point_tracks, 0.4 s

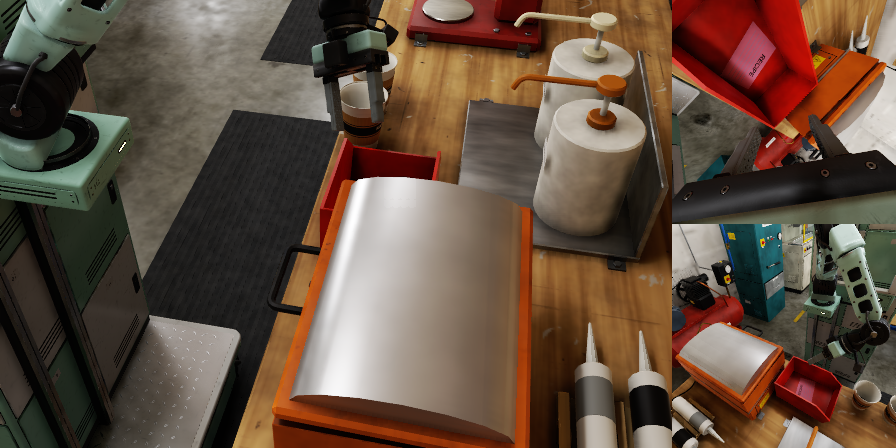R 32 -159 1136, 12 99 1, 77 -9 -63, 66. Camera 862, 1 -73 -68
0: (346.8, 39.3, 1.136)
1: (334.1, 122.9, 1.164)
2: (379.0, 113.0, 1.109)

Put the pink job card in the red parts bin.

0: (343.6, 31.4, 1.130)
1: (330.6, 115.6, 1.157)
2: (375.5, 105.3, 1.103)
